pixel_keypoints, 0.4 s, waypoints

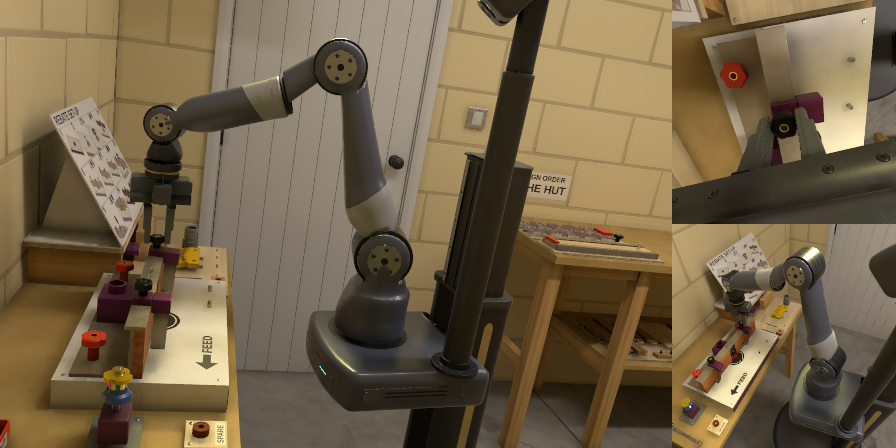R -349 25 1173, -15 95 26, 94 5 35, 27. Base. Camera 542, 15 -95 -26

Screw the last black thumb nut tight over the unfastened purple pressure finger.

R326428500315514515328521486 B500500500
